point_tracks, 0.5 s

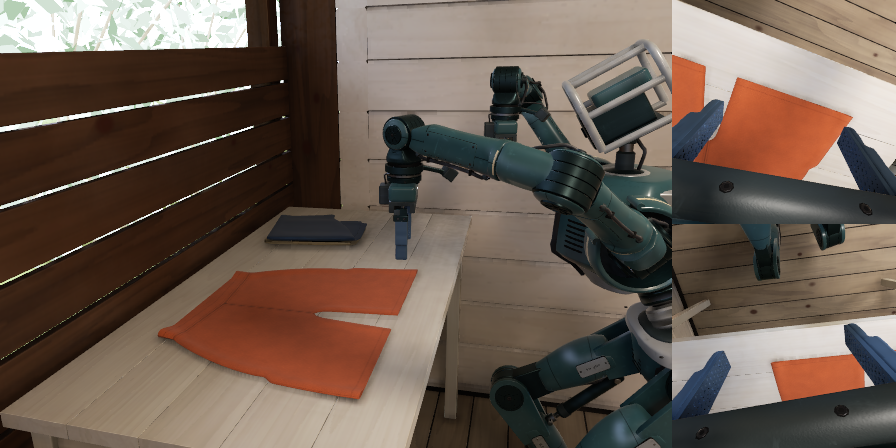R 394 -127 1407, 3 96 29, -18 29 -94, 110. L 129 35 1127, 3 96 29, -18 29 -94, 110. Base. Camera 1395, -3 -96 -29
0: (503.7, 118.4, 1.373)
1: (498.7, 164.1, 1.469)
2: (503.4, 175.1, 1.346)
10: (403.0, 179.6, 1.092)
11: (400.2, 252.8, 1.066)
12: (404.8, 231.1, 1.188)
base: (0.000, 0.000, 0.000)

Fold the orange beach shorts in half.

0: (503.0, 118.6, 1.373)
1: (498.1, 164.2, 1.469)
2: (502.8, 175.3, 1.346)
10: (402.3, 180.0, 1.093)
11: (399.5, 253.3, 1.066)
12: (404.3, 231.5, 1.189)
base: (0.133, 0.030, -0.084)
